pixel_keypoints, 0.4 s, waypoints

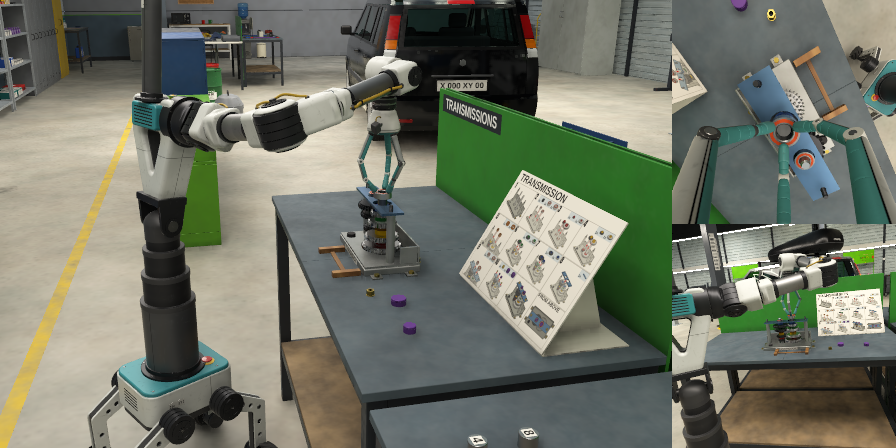R 120 -94 1743, 0 95 32, -67 -23 70, 28, tips 0 -20 199, 18 10 199, -18 10 199. Base. Camera 665, 0 -95 -32

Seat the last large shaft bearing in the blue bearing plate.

R546394506553465505537459508t500500500i499500500m499500500 B500500500
